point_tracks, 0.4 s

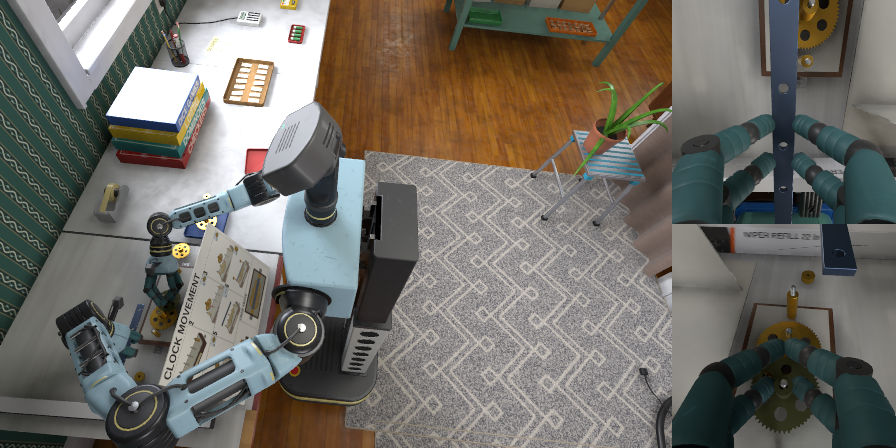R -505 219 1104, -2 99 15, -100 -1 -7, 0, tips 18 -6 131, 19 7 131, -19 13 131, -19 -15 131. L -539 315 963, -7 52 85, 99 10 2, 12, tips 18 14 131, 19 -14 130, -19 -14 130, -19 14 131. Base. Camera 1166, 7 -53 -85
0: (160.6, 258.0, 1.086)
1: (166.1, 297.9, 1.105)
2: (159.1, 297.9, 1.103)
3: (0.018, -0.006, 0.131)
4: (0.019, 0.007, 0.131)
5: (-0.019, 0.013, 0.131)
6: (-0.019, -0.015, 0.131)
10: (103.1, 333.4, 0.861)
11: (130.6, 346.7, 0.964)
12: (118.1, 345.5, 0.963)
13: (0.018, 0.014, 0.131)
14: (0.019, -0.014, 0.130)
15: (-0.019, -0.014, 0.130)
16: (-0.019, 0.014, 0.131)
base: (0.000, 0.000, 0.000)

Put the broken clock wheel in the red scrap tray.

0: (158.0, 253.8, 1.064)
1: (163.6, 294.6, 1.083)
2: (156.4, 294.6, 1.081)
3: (0.018, -0.003, 0.129)
4: (0.019, 0.003, 0.129)
5: (-0.019, 0.007, 0.129)
6: (-0.019, -0.009, 0.129)
10: (102.8, 333.4, 0.860)
11: (128.0, 346.5, 0.963)
12: (120.0, 345.8, 0.962)
13: (0.018, -0.001, 0.124)
14: (0.021, 0.011, 0.117)
15: (-0.017, 0.011, 0.117)
16: (-0.017, -0.010, 0.118)
